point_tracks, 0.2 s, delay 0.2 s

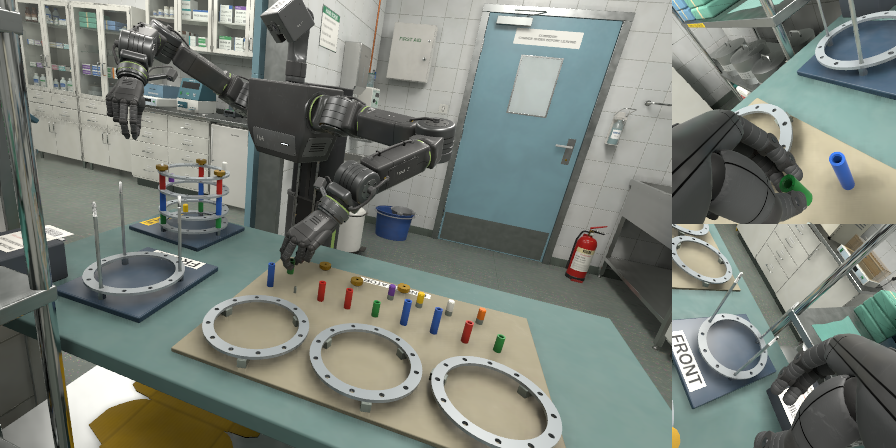R -450 -204 839, -13 94 33, 19 35 -92, 30, tips 12 18 105, 20 61 105, 5 61 105, -8 34 56, -17 33 50. L -85 74 744, -32 83 46, 63 -18 76, 6, tips 13 -30 104, 20 -49 105, 5 -49 105, -8 -35 48, -18 -35 43. Base. Camera 400, 13 -94 -33
0: (130.2, 74.0, 0.799)
1: (136.3, 130.0, 0.862)
2: (129.4, 132.8, 0.816)
3: (0.012, 0.018, 0.105)
4: (0.020, 0.061, 0.105)
5: (0.005, 0.061, 0.105)
6: (-0.008, 0.034, 0.056)
7: (-0.017, 0.033, 0.050)
10: (309.5, 209.3, 0.689)
11: (296.5, 259.0, 0.754)
12: (287.0, 262.3, 0.734)
13: (0.013, -0.030, 0.104)
14: (0.020, -0.049, 0.105)
15: (0.005, -0.049, 0.105)
16: (-0.008, -0.035, 0.048)
17: (-0.018, -0.035, 0.043)
base: (0.000, 0.000, 0.000)

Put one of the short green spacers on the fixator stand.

0: (129.9, 74.1, 0.799)
1: (136.0, 130.1, 0.861)
2: (129.2, 132.9, 0.816)
4: (0.020, 0.060, 0.105)
5: (0.005, 0.060, 0.105)
10: (263.0, 162.7, 0.672)
11: (253.6, 219.0, 0.732)
12: (245.3, 220.7, 0.717)
13: (0.014, -0.039, 0.101)
14: (0.019, -0.043, 0.103)
15: (0.005, -0.045, 0.103)
16: (-0.008, -0.036, 0.047)
17: (-0.018, -0.034, 0.044)
